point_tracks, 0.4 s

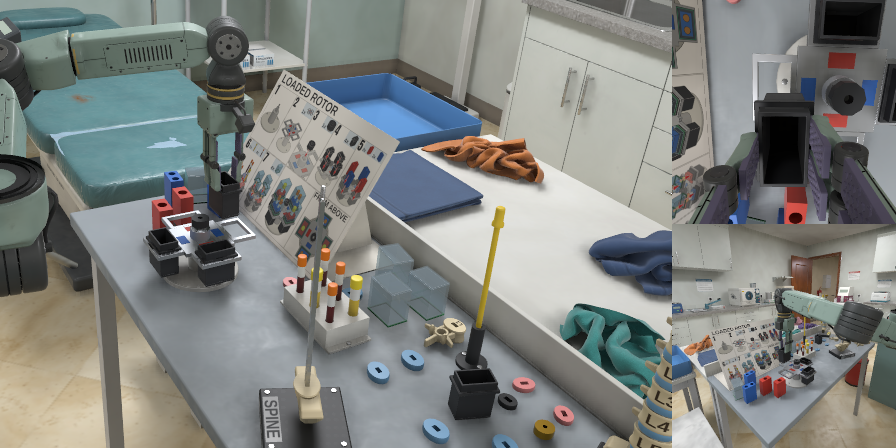R -201 -89 1408, -8 87 48, -83 21 -52, 33. Base. Camera 788, 8 -87 -48
0: (224.4, 111.2, 1.350)
1: (236.6, 171.2, 1.422)
2: (210.1, 176.5, 1.394)
base: (0.000, 0.000, 0.000)

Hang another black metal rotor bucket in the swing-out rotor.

0: (236.7, 122.5, 1.344)
1: (246.8, 182.7, 1.414)
2: (223.7, 187.2, 1.391)
